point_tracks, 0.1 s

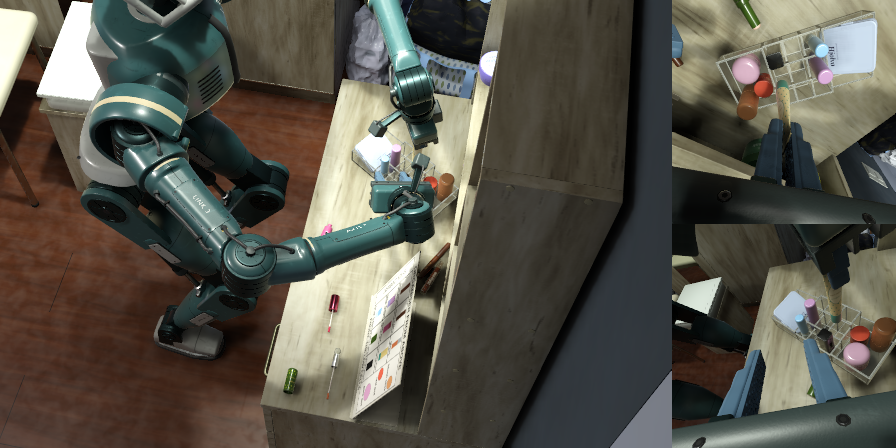R 105 -87 1845, -15 -40 90, 99 0 17, 37. L 168 -166 1908, 14 38 92, -26 -88 40, 5. Base. Camera 1722, 1 -52 -86
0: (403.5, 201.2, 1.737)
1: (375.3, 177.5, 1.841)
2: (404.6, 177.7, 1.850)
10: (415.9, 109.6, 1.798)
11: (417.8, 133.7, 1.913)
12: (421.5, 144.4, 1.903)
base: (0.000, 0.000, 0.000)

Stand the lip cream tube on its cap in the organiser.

0: (403.5, 201.3, 1.737)
1: (375.3, 177.5, 1.841)
2: (404.6, 177.8, 1.850)
10: (415.8, 111.3, 1.804)
11: (418.5, 136.3, 1.918)
12: (421.5, 144.8, 1.910)
